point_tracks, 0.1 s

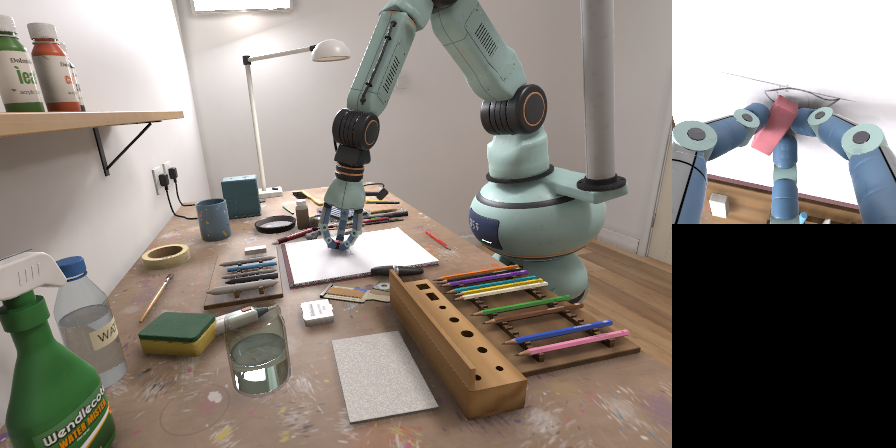R 6 40 847, -14 92 36, -15 34 -93, 15, tips 0 -20 150, 11 7 148, -10 7 148. Base. Camera 328, -7 -95 -30
0: (345.5, 190.0, 0.803)
1: (338.8, 237.7, 0.863)
2: (336.6, 243.7, 0.831)
3: (0.000, -0.020, 0.150)
4: (0.011, 0.007, 0.148)
5: (-0.010, 0.007, 0.148)
base: (0.000, 0.000, 0.000)

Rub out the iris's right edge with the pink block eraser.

0: (347.8, 190.6, 0.801)
1: (340.5, 239.6, 0.854)
2: (339.3, 243.1, 0.836)
3: (0.000, -0.005, 0.144)
4: (0.005, -0.004, 0.143)
5: (-0.004, -0.004, 0.142)
